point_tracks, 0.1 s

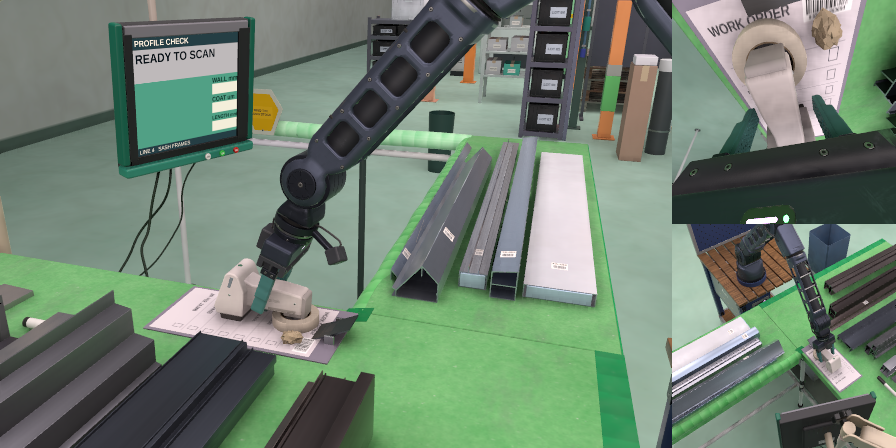R -110 115 1030, -34 83 44, -32 34 -88, 72. Camera 526, 0 -93 -36
0: (291.2, 232.9, 0.976)
1: (279.7, 280.7, 1.070)
2: (256.7, 305.3, 0.989)

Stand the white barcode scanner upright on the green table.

0: (290.1, 236.1, 0.979)
1: (278.7, 283.5, 1.073)
2: (255.7, 308.2, 0.992)
